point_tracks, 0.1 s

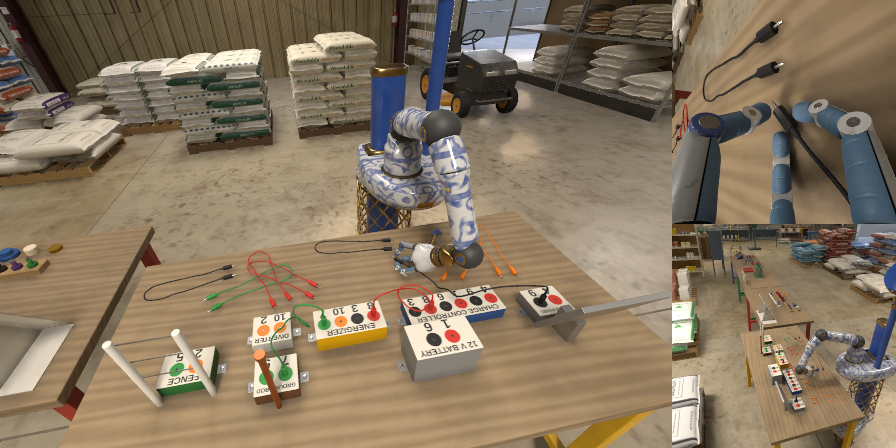R 214 117 992, -50 15 85, 45 88 11, 25, tips 0 -22 147, 18 7 146, -18 7 145. Base. Camera 714, -6 -80 -60
0: (428.0, 256.4, 0.890)
1: (397.1, 252.7, 0.989)
2: (403.0, 264.6, 0.994)
3: (0.000, -0.022, 0.147)
4: (0.018, 0.007, 0.146)
5: (-0.018, 0.007, 0.145)
base: (0.000, 0.000, 0.000)

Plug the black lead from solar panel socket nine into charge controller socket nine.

0: (427.6, 256.8, 0.891)
1: (397.1, 253.5, 0.991)
2: (402.4, 264.3, 0.996)
3: (0.000, -0.016, 0.146)
4: (0.014, 0.009, 0.147)
5: (-0.015, 0.009, 0.146)
